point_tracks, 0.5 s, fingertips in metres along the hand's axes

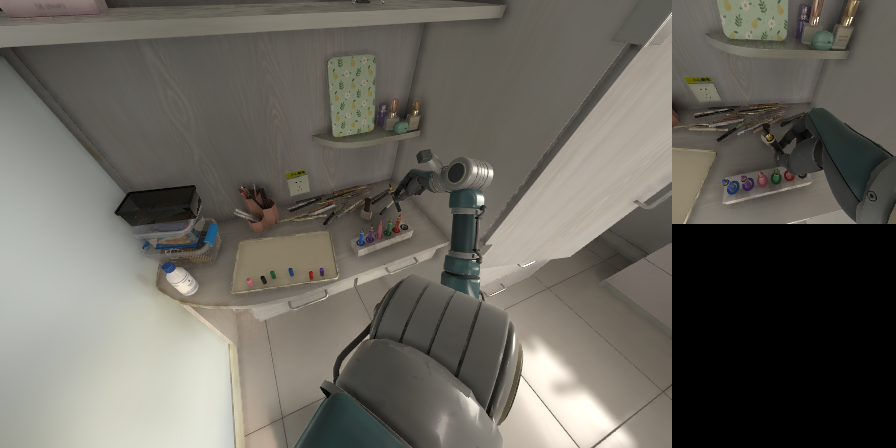R 189 -84 688, -51 54 67, 10 -73 67, 0, tips 15 37 125, 16 59 126, 7 45 63, -11 43 57, -22 42 51. Base. Head -53 47. Camera 657, 0 -68 -74
0: (427.1, 167.9, 0.608)
1: (396.7, 197.7, 0.681)
2: (396.2, 193.5, 0.695)
3 thumb: (0.015, 0.037, 0.125)
4 index: (0.016, 0.059, 0.126)
5 middle: (0.007, 0.045, 0.063)
6 ring: (-0.011, 0.043, 0.057)
7 little: (-0.022, 0.042, 0.051)
base: (0.000, 0.000, 0.000)
head: (-0.924, 0.825)

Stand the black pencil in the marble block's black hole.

0: (458.7, 184.3, 0.631)
1: (416.3, 197.1, 0.701)
2: (417.2, 193.2, 0.713)
3 thumb: (0.017, 0.050, 0.121)
4 index: (0.018, 0.047, 0.122)
6 ring: (-0.010, 0.043, 0.056)
